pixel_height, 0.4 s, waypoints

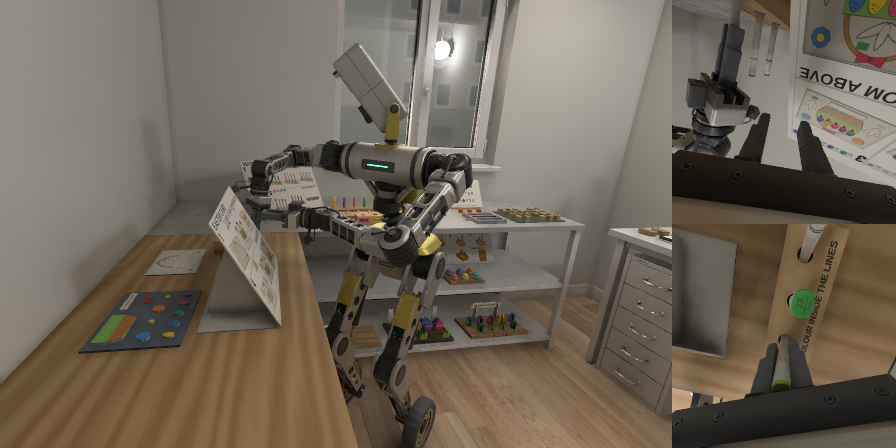R -279 399 1261, -11 99 -8, -59 0 81, 12. L -212 318 1143, -97 0 26, -26 0 -97, 34. Base. Camera 495, 1 29 96, 100 -4 0

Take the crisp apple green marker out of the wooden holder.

R254212145500499500488 L267213177 B500500500
